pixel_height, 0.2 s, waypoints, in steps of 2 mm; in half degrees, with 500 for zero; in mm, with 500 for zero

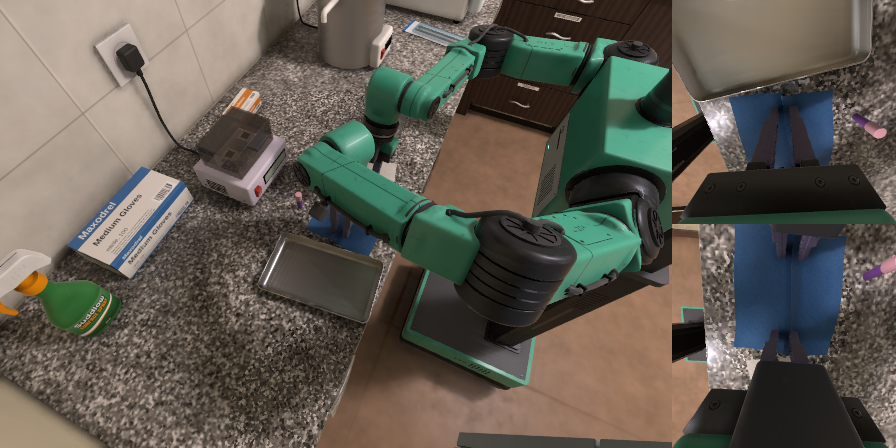R 66 610 458, -13 96 -25, -89 0 46, 16. L 12 611 354, -3 100 -6, -89 0 46, 16. Camera 1485, 0 86 52, 100 0 0

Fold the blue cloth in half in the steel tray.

R364191435501499500495 L341230435500500500495
